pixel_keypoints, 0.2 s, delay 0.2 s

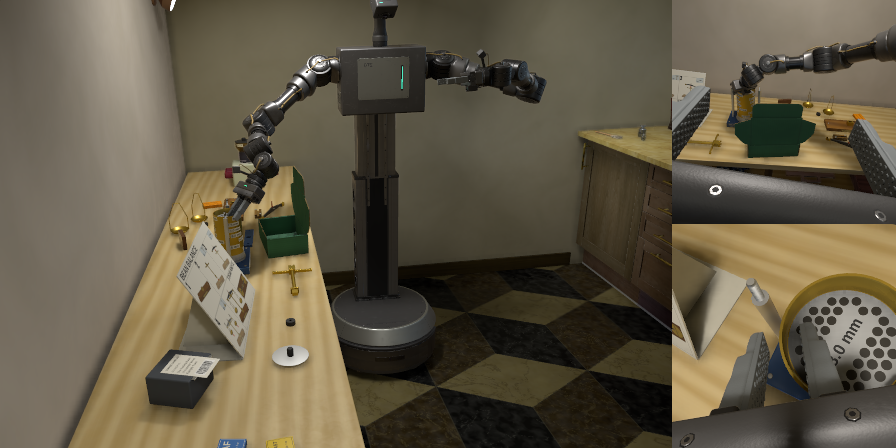R -347 -29 1957, -51 84 -21, -67 -23 70, 26. L 395 -514 2080, -99 13 -7, -10 -22 97, 110. Base. Camera 1637, -3 -94 -35

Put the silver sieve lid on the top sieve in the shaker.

R422423495408468495400465495 L640281500 B500500500
